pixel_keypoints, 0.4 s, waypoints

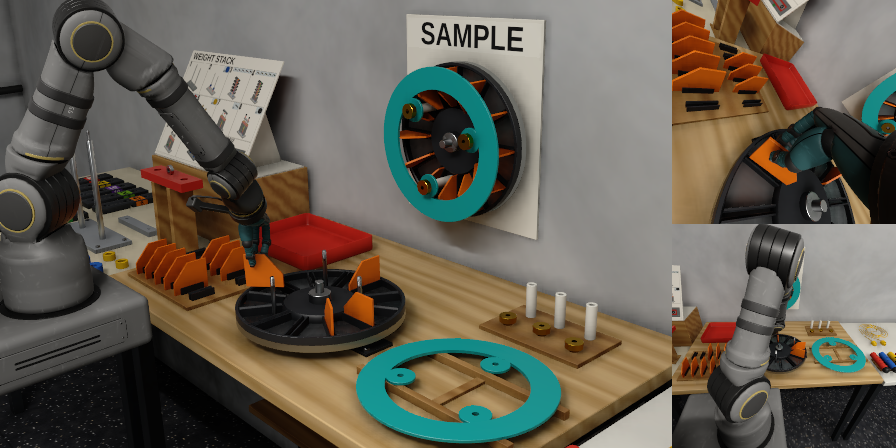R -145 63 1482, -3 94 34, 35 -31 88, 0, tips 13 31 104, 18 44 106, 4 45 105. Base. Camera 1430, -4 -95 -31

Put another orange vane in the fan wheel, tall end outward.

R418461501416558503420553500t500505499i500496499m500498499 B500500500
